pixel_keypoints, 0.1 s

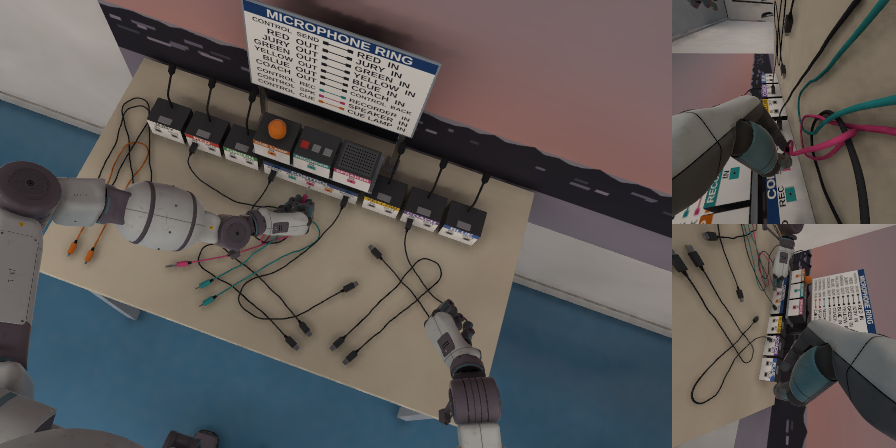R 274 211 1289, 49 -19 85, -65 -73 21, 11, tips 21 36 153, 23 81 155, 8 54 93. L -88 -58 1541, 25 -55 79, -96 -26 13, 0, tips 20 -44 153, 24 -72 156, 9 -56 79. Base. Camera 1477, 7 -34 -94

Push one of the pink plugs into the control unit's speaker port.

Rt500500500i500499500m500500500 L453501500462462500470465500t502487496i502513496m500500500
